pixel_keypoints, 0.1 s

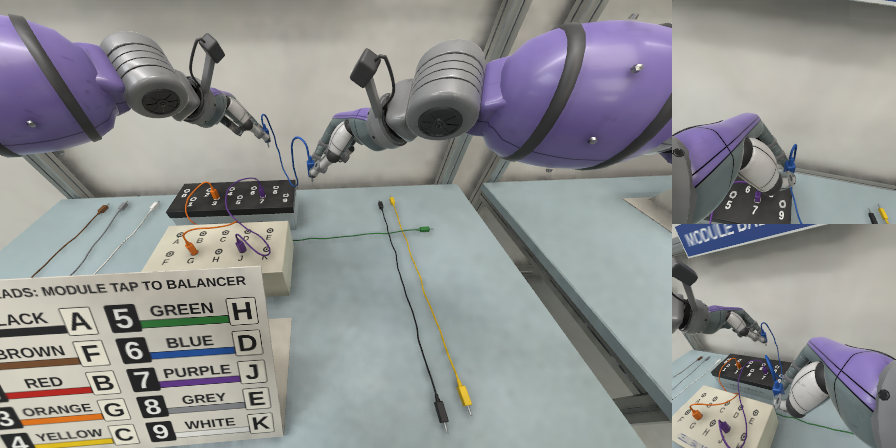R -36 -99 399, -64 59 49, -11 -71 70, 1, tips 15 36 124, 16 59 125, 7 44 63, -10 42 56. L -157 -193 492, 58 33 75, 44 64 -63, 2, tips 16 -34 124, 16 -56 125, 6 -45 63, -10 -43 56. Base. Head 0 46. Camera 510, 0 -70 -72

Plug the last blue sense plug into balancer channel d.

R527327497479417502479410493t502514496i502488496m500500500r500500500 L371301497427366502426362494t501488496i502513495m500500500r500500500 B521529515
